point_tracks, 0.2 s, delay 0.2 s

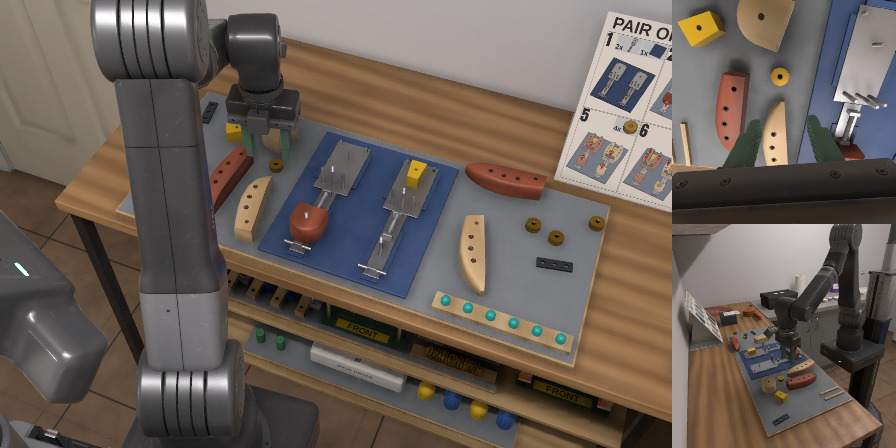R -114 -126 1244, 1 63 78, 99 12 -11, 50. Base. Camera 993, 0 -63 -78
0: (261.5, 94.5, 1.151)
1: (247.4, 146.3, 1.248)
2: (287.7, 150.9, 1.241)
base: (0.000, 0.000, 0.000)

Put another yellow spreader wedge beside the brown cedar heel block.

0: (233.8, 64.1, 1.222)
1: (221.5, 117.7, 1.315)
2: (260.6, 116.8, 1.316)
